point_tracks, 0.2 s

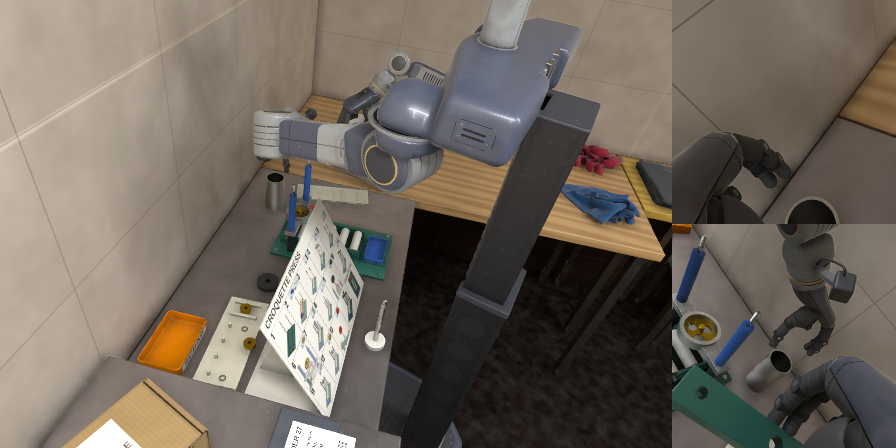R 54 -276 1399, -10 77 63, -97 7 -25, 25, tips 14 24 124, 24 64 126, 7 64 125, -10 43 56, -22 42 51. L -184 -189 1423, 4 68 74, 74 48 -48, 72, tips 15 -3 124, 24 -90 126, 6 -90 125, -10 -40 66, -21 -39 59. Base. Camera 1744, 10 -77 -63
0: (358.2, 94.5, 1.324)
1: (359.9, 131.8, 1.404)
2: (345.7, 132.1, 1.393)
3: (0.014, 0.024, 0.124)
4: (0.024, 0.064, 0.126)
5: (0.007, 0.064, 0.125)
6: (-0.010, 0.043, 0.056)
7: (-0.022, 0.042, 0.051)
10: (269.9, 129.8, 1.334)
11: (285.8, 168.1, 1.401)
12: (265.5, 155.7, 1.445)
13: (0.015, -0.003, 0.124)
14: (0.024, -0.090, 0.126)
15: (0.006, -0.090, 0.125)
16: (-0.010, -0.040, 0.066)
17: (-0.021, -0.039, 0.059)
base: (0.000, 0.000, 0.000)

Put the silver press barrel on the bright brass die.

0: (358.2, 94.4, 1.323)
1: (357.6, 131.7, 1.402)
2: (348.1, 131.9, 1.395)
3: (0.016, 0.042, 0.120)
4: (0.023, 0.056, 0.123)
5: (0.006, 0.055, 0.122)
7: (-0.022, 0.042, 0.050)
10: (269.2, 135.5, 1.354)
11: (284.8, 172.9, 1.421)
12: (265.2, 160.3, 1.465)
14: (0.024, -0.091, 0.126)
16: (-0.010, -0.040, 0.065)
